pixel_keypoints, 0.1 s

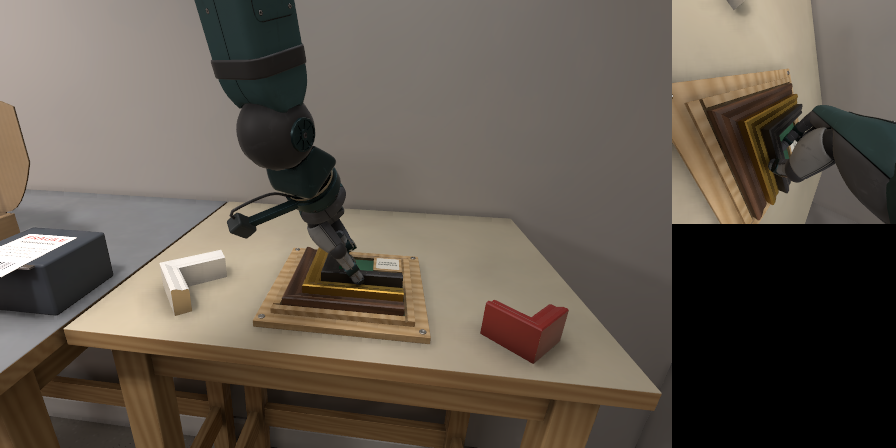R 26 66 522, 51 84 21, -6 -20 98, 8, tips 15 32 124, 15 65 125, 6 45 63. Camera 296, 2 -93 -36

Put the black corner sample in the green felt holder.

R473460500517572507516565493t500502500i500498500m500500500
